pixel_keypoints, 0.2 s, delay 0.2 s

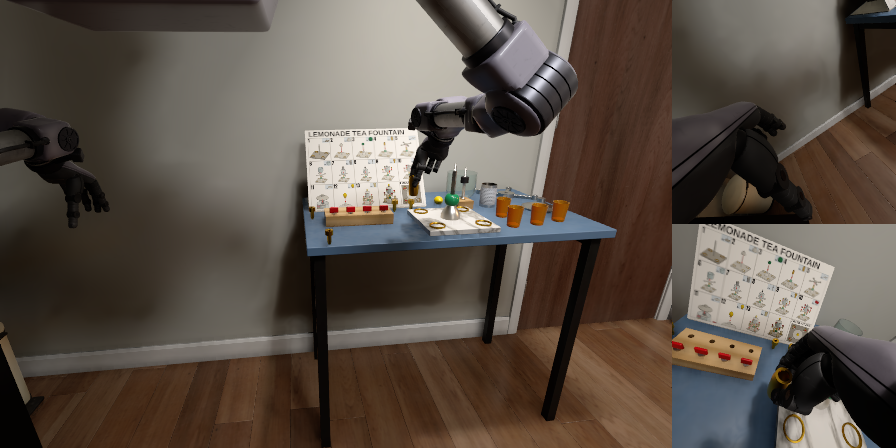R 222 -122 975, -26 90 36, 14 -33 93, 20, tips 14 29 124, 22 64 126, 5 63 125, -12 41 57, -27 39 53. L -572 -22 797, 2 94 33, 11 33 -94, 96, tips 15 12 123, 26 -105 124, 5 -106 125, -16 -106 122, -40 -102 103. Base. Camera 361, -1 -94 -33

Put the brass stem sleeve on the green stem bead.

R617329502602393510601392496t503523492i499486496m500491496r500500500l500500499 L239407500238496500266474500 B500500500
